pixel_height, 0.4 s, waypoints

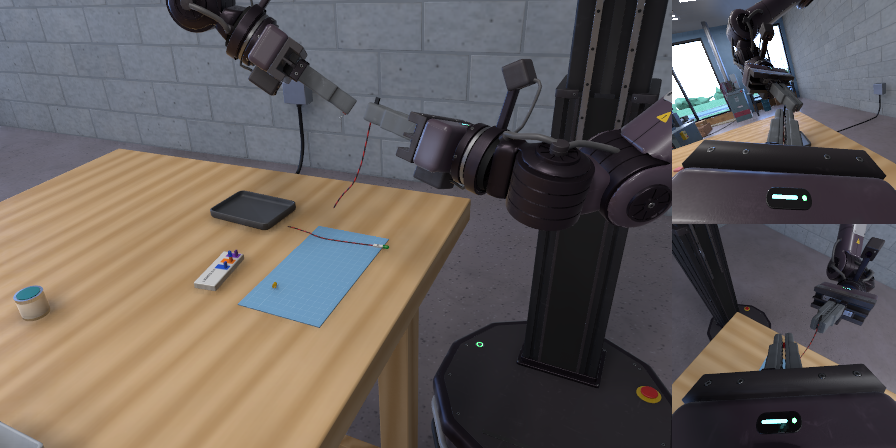R -2 184 655, 78 61 -14, 3 -26 -97, 4. L 36 184 594, -70 -16 69, 62 34 71, 2. Camera 390, -3 48 88, 100 7 0

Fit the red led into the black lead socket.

R372071245492488481501 L375113207471516509501
